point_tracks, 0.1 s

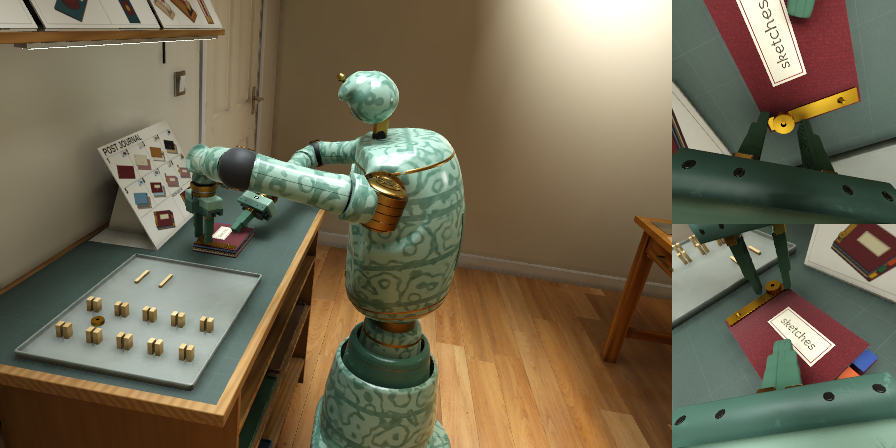R -291 12 1507, -58 70 -42, -77 -31 55, 0. L -361 31 1413, -10 92 37, 72 33 -61, 37. Base. Camera 632, 11 -92 -37
0: (261.4, 198.9, 1.557)
1: (237.4, 228.1, 1.501)
2: (232.8, 225.9, 1.513)
10: (202.8, 193.0, 1.368)
11: (208.4, 238.1, 1.396)
12: (196.7, 231.0, 1.430)
base: (0.000, 0.000, 0.000)

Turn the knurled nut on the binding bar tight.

0: (260.9, 200.8, 1.559)
1: (237.2, 230.6, 1.505)
2: (232.6, 228.5, 1.516)
10: (202.3, 193.1, 1.368)
11: (211.3, 236.8, 1.406)
12: (193.0, 232.4, 1.420)
